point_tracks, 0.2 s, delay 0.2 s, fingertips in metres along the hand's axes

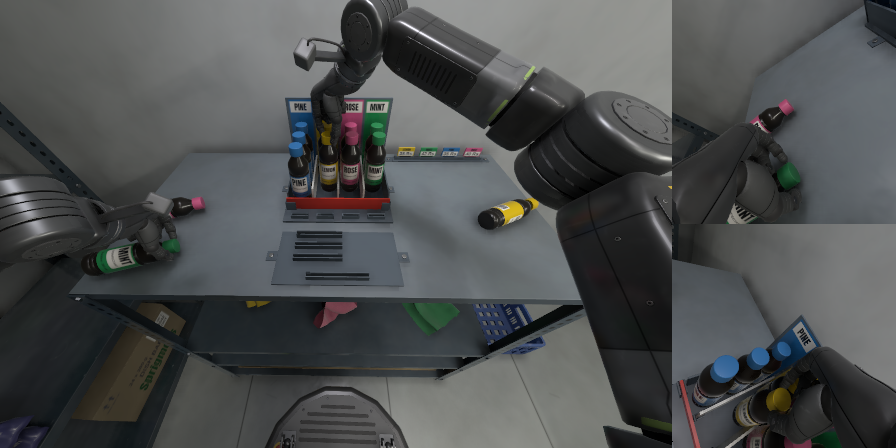R -19 -200 503, 0 67 74, -57 -61 55, 17, tips 15 24 124, 15 67 125, 6 44 74, -10 40 66, -21 39 60. L -336 42 452, 0 65 76, 31 73 -61, 23, tips 15 -21 124, 16 -73 125, 6 -43 74, -10 -40 66, -21 -39 59. Base. Head 2 40. Camera 1290, 0 -67 -74
0: (324.6, 71.0, 0.414)
1: (331.0, 137.0, 0.492)
2: (322.1, 130.7, 0.513)
3 thumb: (0.015, 0.024, 0.124)
4 index: (0.015, 0.067, 0.125)
5 middle: (0.006, 0.044, 0.074)
6 ring: (-0.010, 0.040, 0.066)
7 little: (-0.021, 0.039, 0.060)
10: (126.7, 200.9, 0.361)
11: (167.0, 252.3, 0.439)
12: (170.2, 235.7, 0.466)
13 thumb: (0.015, -0.021, 0.124)
14 index: (0.016, -0.073, 0.125)
15 middle: (0.006, -0.043, 0.074)
16 ring: (-0.010, -0.040, 0.066)
17 little: (-0.021, -0.039, 0.059)
base: (0.000, 0.000, 0.000)
head: (0.027, 0.703)

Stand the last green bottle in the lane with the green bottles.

0: (324.4, 71.2, 0.413)
1: (330.6, 137.0, 0.493)
2: (322.4, 131.1, 0.512)
3 thumb: (0.015, 0.026, 0.124)
4 index: (0.016, 0.062, 0.125)
6 ring: (-0.010, 0.040, 0.065)
7 little: (-0.021, 0.039, 0.059)
10: (126.5, 200.9, 0.361)
11: (166.9, 252.3, 0.439)
12: (170.1, 235.7, 0.466)
13 thumb: (0.015, -0.020, 0.124)
15 middle: (0.006, -0.044, 0.073)
17 little: (-0.021, -0.039, 0.058)
